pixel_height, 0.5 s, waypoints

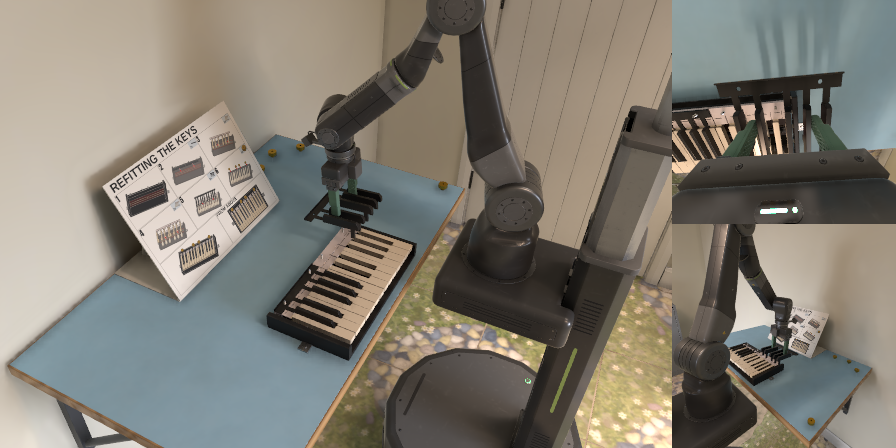R 29 882 1179, 8 100 -3, 47 -1 88, 77. Base. Camera 1004, 1 63 78, 100 -1 0

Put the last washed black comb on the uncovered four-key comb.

R353229103504499508490 B500500500
